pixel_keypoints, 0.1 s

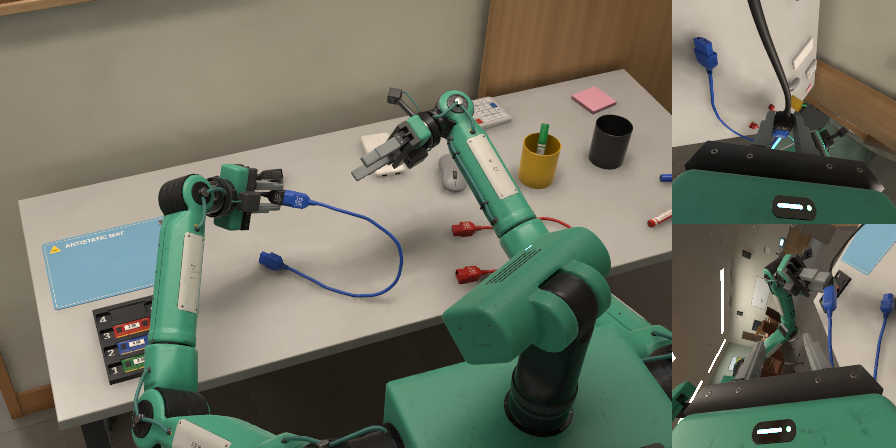R 50 -102 1685, -79 49 -37, -23 32 92, 56. L -114 -51 1741, 66 -3 75, 16 -97 -18, 27. Base. Camera 1349, 1 -73 -68

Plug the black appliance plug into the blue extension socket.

R578368500533401500521425500 L395456509441451513441467509 B500500500
